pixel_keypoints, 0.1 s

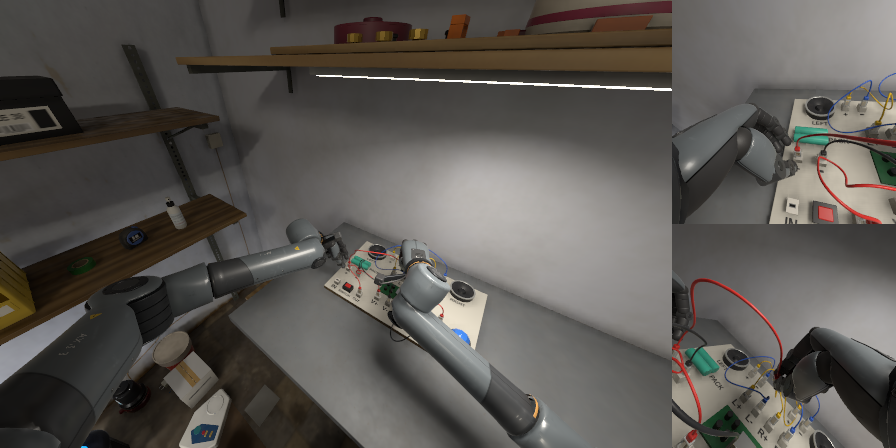R 201 110 662, 9 42 90, 22 -89 40, 0, tips 17 37 123, 24 53 126, 6 44 120, -14 43 56. L 23 124 763, 45 79 42, -13 52 -85, 22, tips 17 -28 123, 25 -66 125, 6 -65 124, -13 -40 66. Base. Head 0 36. Camera 1472, 0 -81 -59

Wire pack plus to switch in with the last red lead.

R575520482564550481566541482t509527489i498478490m500496498r500500500 L481499475496549472498534484t500499499i500499500m500499500r500500500 B500500500
